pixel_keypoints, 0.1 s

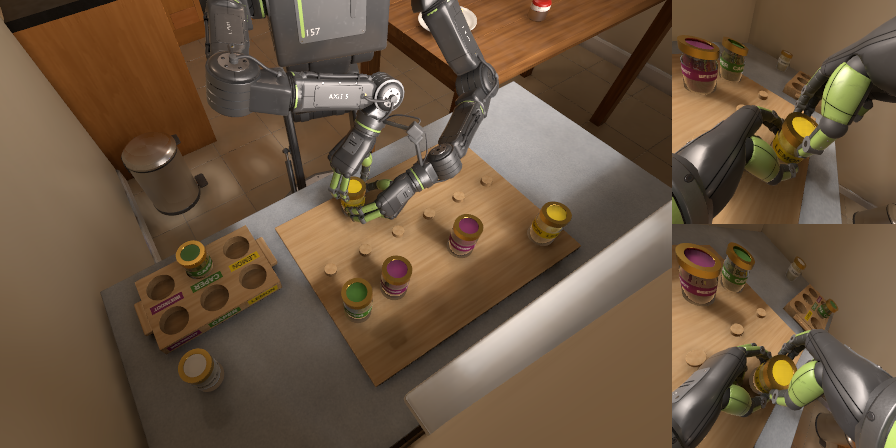R 40 -85 902, 4 56 83, -72 59 -37, 52, tips 13 12 124, 24 78 125, 6 80 125, -10 43 56, -22 42 51. L 48 -57 943, -81 5 59, 32 -80 51, 50, tips 13 -16 124, 24 -81 126, 7 -81 125, -10 -43 56, -22 -41 51. Base. Camera 1650, -4 -55 -83

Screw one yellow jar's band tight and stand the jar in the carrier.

R516388500525434497507454503t511530494i497488498m499487497r500499500l500500500 L564456502522451497516477505t502472494i499516498m499517496r500500500l501501501
